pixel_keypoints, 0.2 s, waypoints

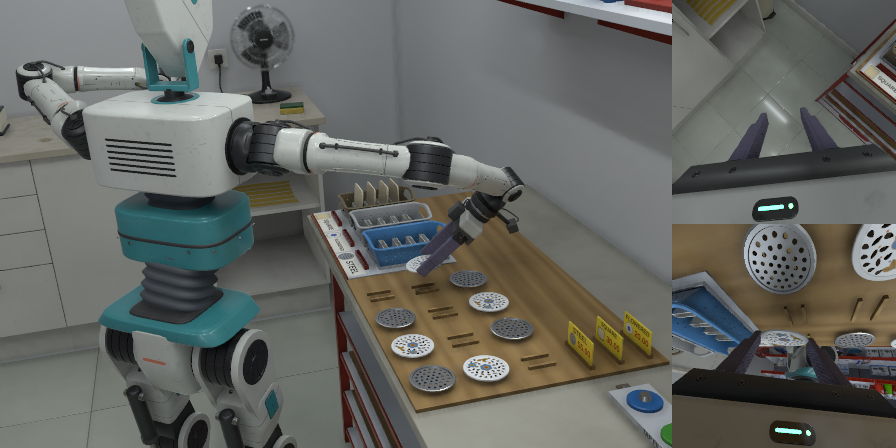R 205 84 1789, -63 65 42, -18 41 -90, 84. L -397 -201 2202, 24 68 69, 90 11 -43, 60. Base. Camera 1665, -7 -92 -38

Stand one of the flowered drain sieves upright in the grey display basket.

R612467518585514515584541522 L343344500 B500500500
